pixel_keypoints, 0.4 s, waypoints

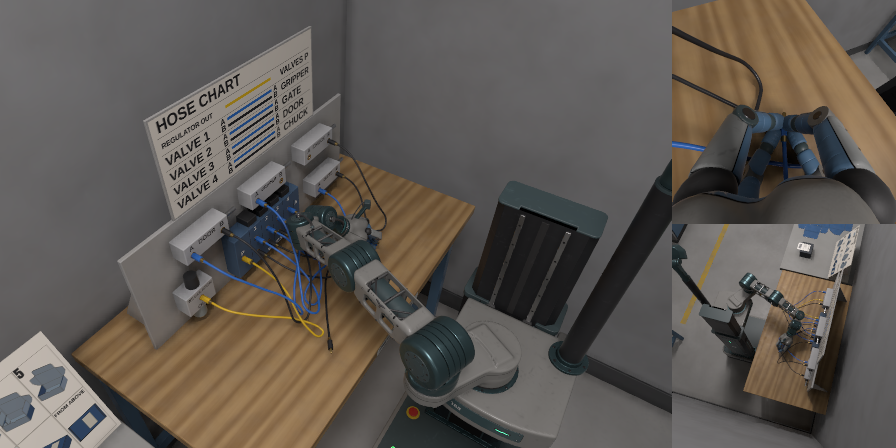R 110 53 1552, 58 26 77, -4 95 -29, 11, tips 0 -11 154, 8 0 153, 0 18 158, -19 0 158. Base. Camera 1146, 1 -73 -69

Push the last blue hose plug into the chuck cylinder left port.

R512510503533512505533538500t500483503i519500504m500511500r489500500 B499500500
